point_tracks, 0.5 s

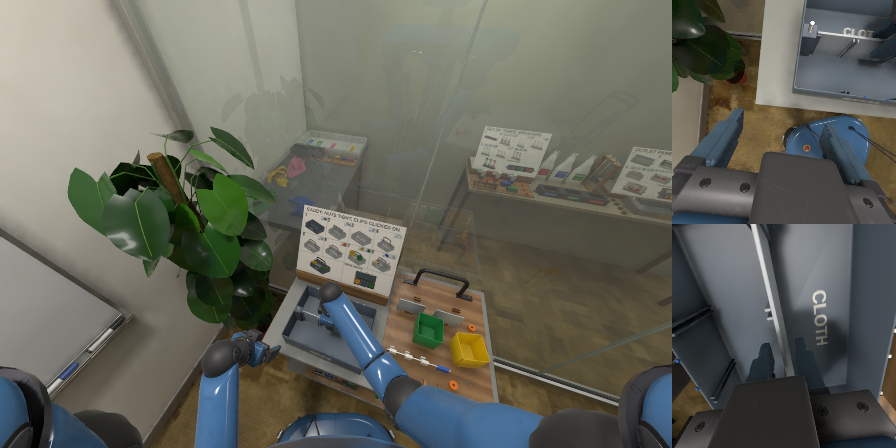R -16 375 849, 0 71 71, 35 -66 66, 28. L -230 371 699, 9 34 93, 92 33 -21, 94. Base. Camera 994, 0 -71 -71
0: (330.2, 307.9, 0.764)
1: (328.4, 328.0, 0.833)
2: (333.1, 315.9, 0.865)
10: (243.0, 349.1, 0.586)
11: (277.1, 350.4, 0.686)
12: (246.1, 334.1, 0.711)
base: (0.000, 0.000, 0.000)

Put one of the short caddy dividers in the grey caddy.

0: (329.8, 305.3, 0.750)
1: (328.2, 325.9, 0.819)
2: (332.9, 313.7, 0.851)
10: (242.9, 349.1, 0.587)
11: (277.0, 350.4, 0.687)
12: (246.0, 334.1, 0.711)
